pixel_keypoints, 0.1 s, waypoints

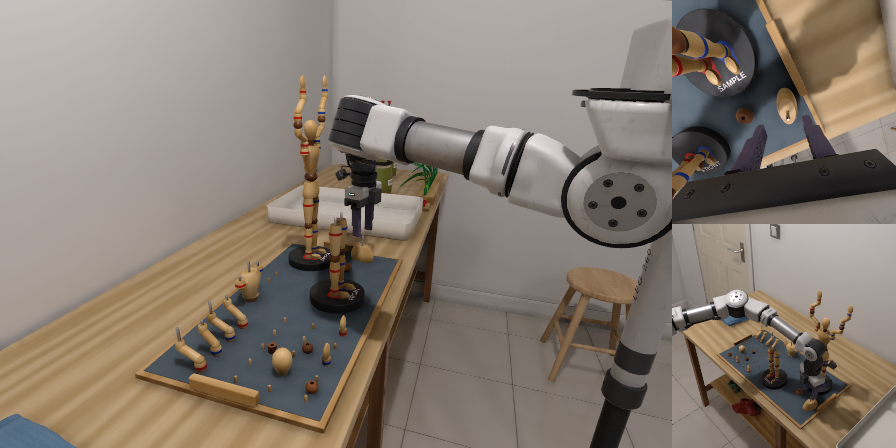R 71 12 1092, 0 94 33, 57 -27 78, 50. Base. Camera 486, 1 -94 -34

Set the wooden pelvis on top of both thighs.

R528443505520513505532502505 B500500500
